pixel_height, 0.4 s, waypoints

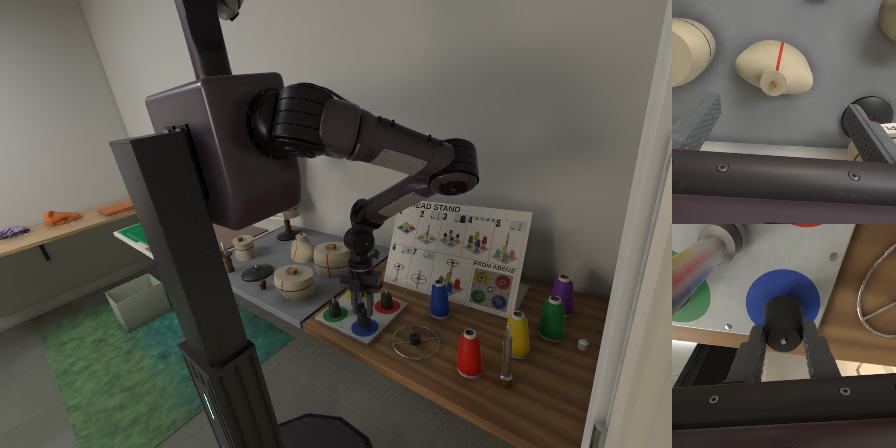R -7 576 770, -7 99 -14, 89 0 -46, 32. L -274 353 1286, 0 100 0, -73 0 68, 110. Base. Camera 645, -5 37 93, 99 14 0

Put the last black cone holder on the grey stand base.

R363314054500500500514 L281195292500500500500 B499500500
